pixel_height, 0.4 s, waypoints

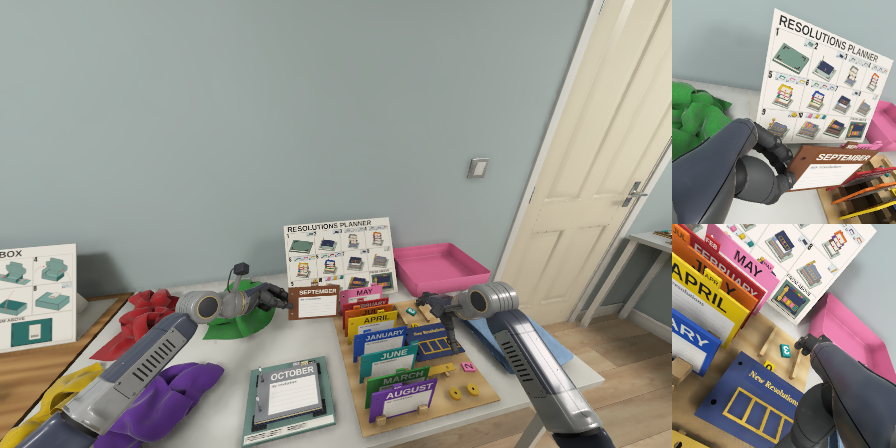R 285 540 468, 0 100 0, -21 0 98, 96, tips 15 -36 106, 21 130 107, 4 130 108, -12 131 105, -30 123 86. L -136 474 495, 82 56 10, 22 -15 -96, 0, tips 15 -40 124, 24 -54 125, 7 -54 125, -10 -42 56, -22 -41 51. Base. Head -12 24. Camera 615, 0 41 91, 100 0 0

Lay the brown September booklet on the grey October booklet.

Rt500500500i500500500m500500500r500500500l499502497 L276319142454498492500t501485495i498507497m499507497r500500500l500500500 B500500500 E500500
